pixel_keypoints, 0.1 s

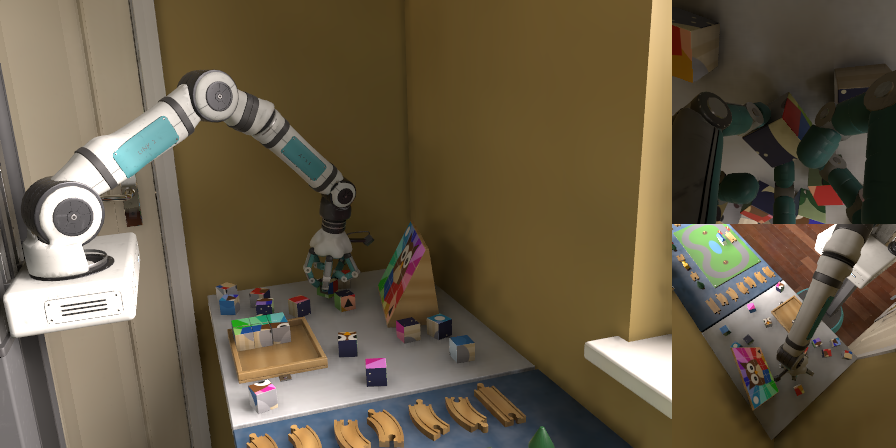R -24 148 1621, -12 91 40, -62 25 -74, 37, tips 0 -31 147, 26 -8 108, 13 20 147, -14 20 146, -25 -8 108. Base. Camera 631, -6 -96 -27

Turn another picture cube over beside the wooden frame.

R494499481493558479483567485t500513494i500500500m500490496r500490496l500500500 B500500500
